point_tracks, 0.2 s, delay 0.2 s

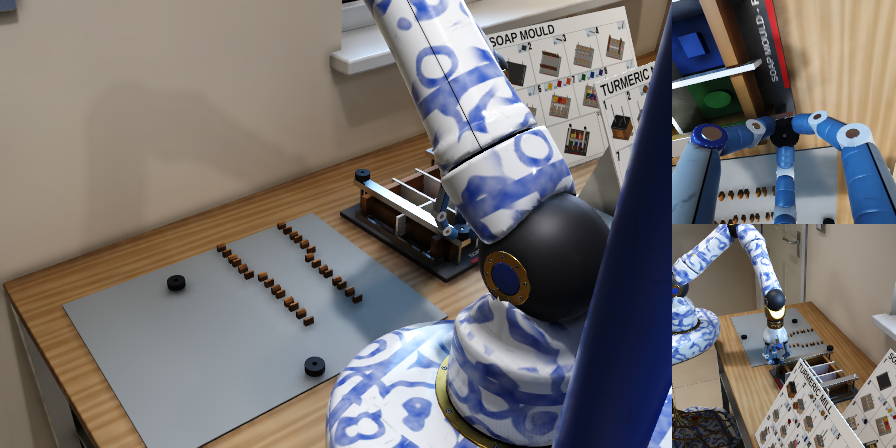R 198 6 1063, 0 84 54, -6 54 -84, 19, tips 0 -17 145, 17 7 145, -14 10 145. Base. Camera 662, 1 -84 -54
0: (469.3, 159.0, 0.998)
1: (459.7, 220.3, 1.079)
2: (462.3, 233.9, 1.046)
3: (0.000, -0.017, 0.145)
4: (0.017, 0.007, 0.145)
5: (-0.014, 0.010, 0.145)
base: (0.000, 0.000, 0.000)

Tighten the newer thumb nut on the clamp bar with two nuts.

0: (469.2, 159.1, 0.998)
1: (459.5, 219.3, 1.082)
2: (462.2, 235.1, 1.044)
3: (0.000, -0.020, 0.145)
4: (0.020, 0.009, 0.145)
5: (-0.017, 0.012, 0.145)
